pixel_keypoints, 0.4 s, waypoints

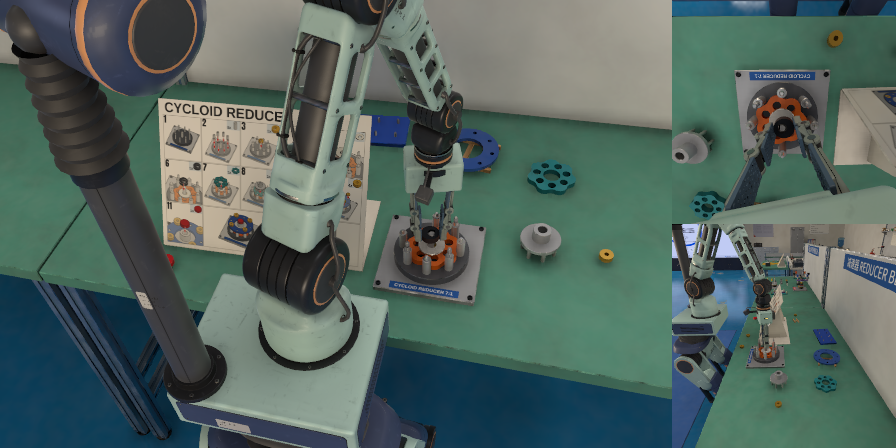R 175 9 1243, 8 68 73, -100 5 6, 32. Base. Camera 1024, -8 -67 -74

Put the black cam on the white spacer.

R594448514598515514588517512 B500500500
